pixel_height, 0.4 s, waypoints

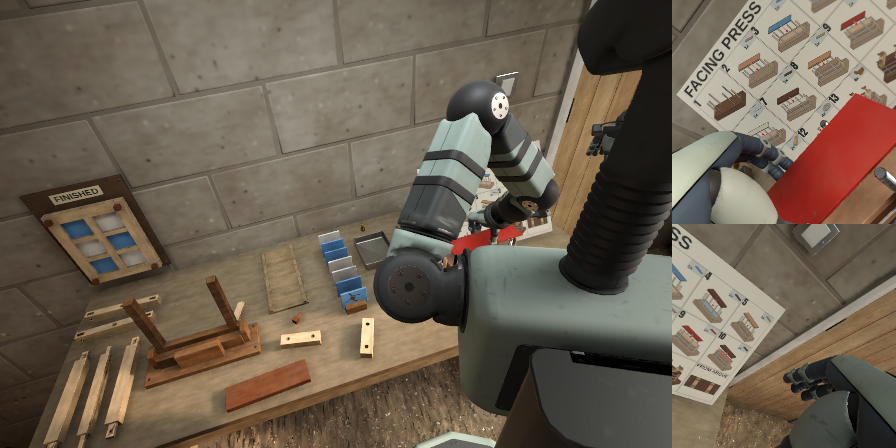R 594 453 744, 0 100 1, 23 -1 97, 81, tips 13 -10 103, 18 89 104, 3 90 105, -11 90 102. L 321 615 685, 3 100 3, 28 2 -96, 52, tips 13 -6 105, 20 -70 105, 5 -70 105, -8 -35 51. Base. Camera 779, -7 61 79, 99 12 0

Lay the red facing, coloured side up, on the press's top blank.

R598160326500500500500 L481238158500500500485t500496500i500502500m500502500r500500500
